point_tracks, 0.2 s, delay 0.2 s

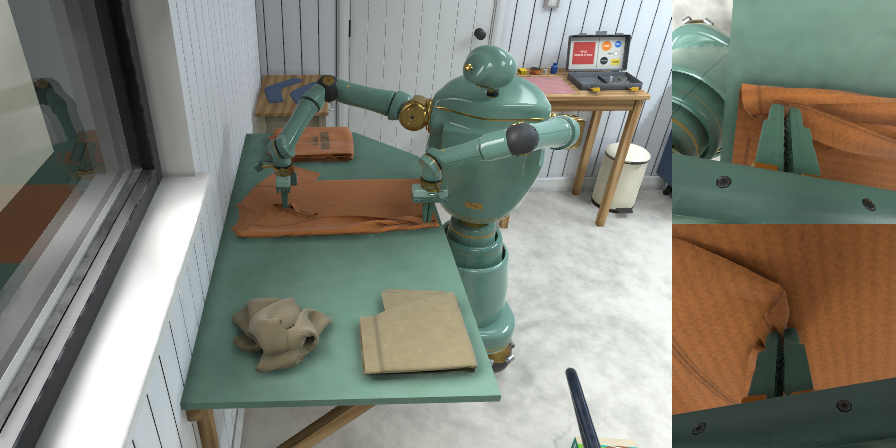R -177 -72 1940, 0 84 55, -3 -55 83, 4. L 303 -20 1859, 0 83 55, -100 1 -3, 4. Base. Camera 1039, 0 -83 -55
0: (282.4, 171.7, 1.874)
1: (284.0, 204.0, 1.930)
2: (284.3, 200.5, 1.949)
10: (429.3, 185.8, 1.793)
11: (422.3, 217.2, 1.859)
12: (429.3, 217.1, 1.859)
base: (0.000, 0.000, 0.000)

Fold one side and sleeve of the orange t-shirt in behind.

0: (282.7, 170.1, 1.886)
1: (284.2, 203.4, 1.936)
2: (284.7, 197.7, 1.968)
10: (429.3, 185.8, 1.793)
11: (422.9, 217.2, 1.859)
12: (428.8, 217.1, 1.859)
